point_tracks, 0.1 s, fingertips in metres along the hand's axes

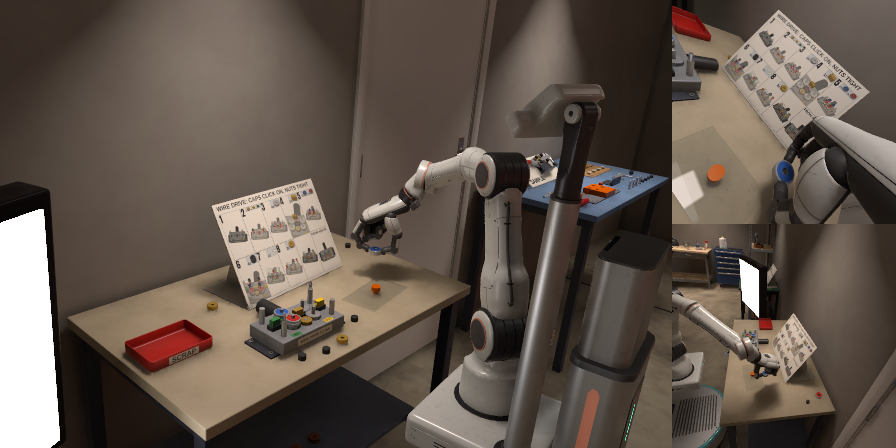R 121 90 1858, -6 93 35, -95 -16 25, 18, tips 24 39 155, 25 93 156, 9 64 89, -14 60 79, -31 60 72. Base. Camera 794, 6 -94 -34
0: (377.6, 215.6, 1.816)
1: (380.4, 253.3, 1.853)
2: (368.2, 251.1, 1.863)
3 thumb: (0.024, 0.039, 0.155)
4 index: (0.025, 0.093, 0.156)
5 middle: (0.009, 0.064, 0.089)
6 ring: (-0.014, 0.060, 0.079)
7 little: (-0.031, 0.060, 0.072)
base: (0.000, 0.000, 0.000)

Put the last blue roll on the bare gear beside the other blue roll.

0: (369.5, 213.9, 1.769)
1: (369.9, 252.3, 1.808)
2: (362.4, 251.0, 1.813)
3 thumb: (0.025, 0.048, 0.152)
4 index: (0.026, 0.085, 0.153)
6 ring: (-0.014, 0.061, 0.079)
